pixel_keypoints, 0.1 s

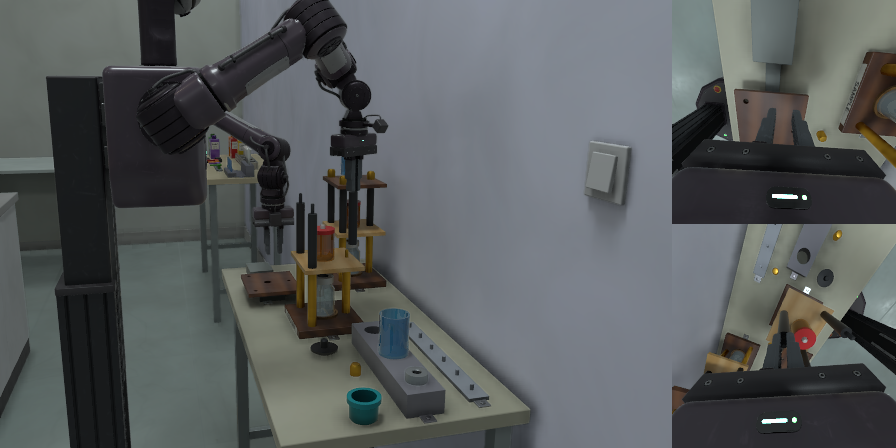R 41 -90 1482, -1 97 23, -70 15 -70, 7. L -177 72 1796, 0 97 23, 96 -6 26, 22. Base. Camera 602, 1 -97 -23

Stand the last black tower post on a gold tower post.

R512368513514443511508444514 L436475500 B500500500
